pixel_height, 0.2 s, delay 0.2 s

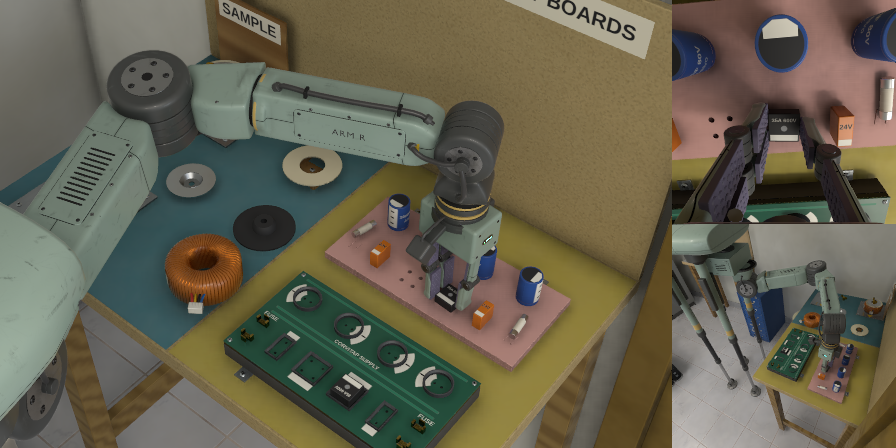R 147 970 837, 0 100 0, 71 0 -70, 28. Base. Camera 1008, 0 71 70, 100 0 0

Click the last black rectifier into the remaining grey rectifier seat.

R451284044500500500473 B500500500
